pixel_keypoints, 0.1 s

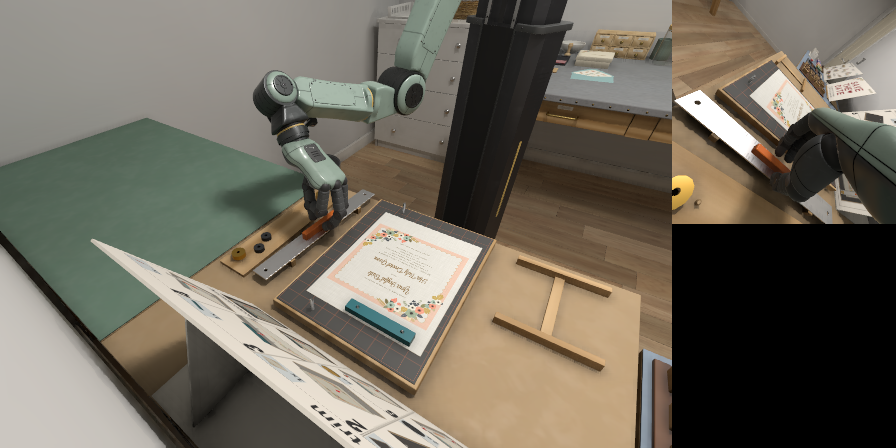R -31 -15 716, -8 86 50, 77 37 -52, 26, tips 20 34 148, 31 78 150, 9 79 150, -13 49 79. Base. Camera 476, -4 -78 -62

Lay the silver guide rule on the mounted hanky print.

R489412504479487500491495507t500507501i500495500m500494500r500500499 B500500500
